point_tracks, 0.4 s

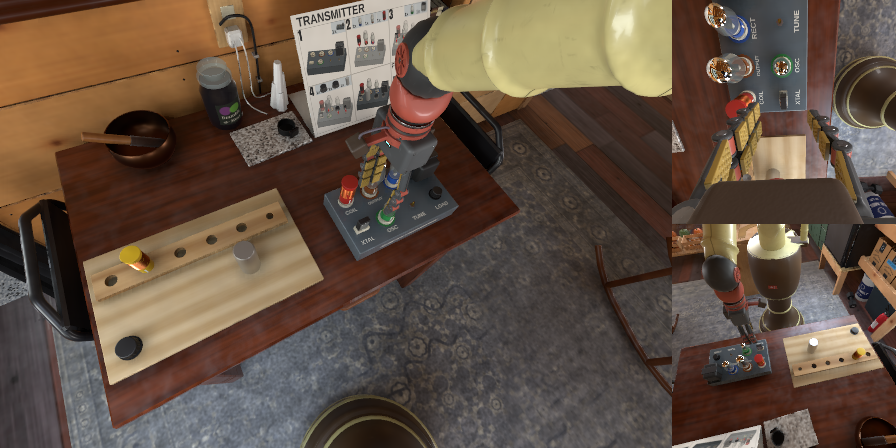R 85 -63 595, -9 44 89, 47 81 -35, 62. Camera 707, 10 -44 -89
0: (395.8, 149.4, 0.488)
1: (368.4, 174.2, 0.610)
2: (390.6, 207.0, 0.581)

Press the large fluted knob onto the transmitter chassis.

0: (338.8, 178.2, 0.473)
1: (322.0, 198.1, 0.594)
2: (342.4, 232.9, 0.565)
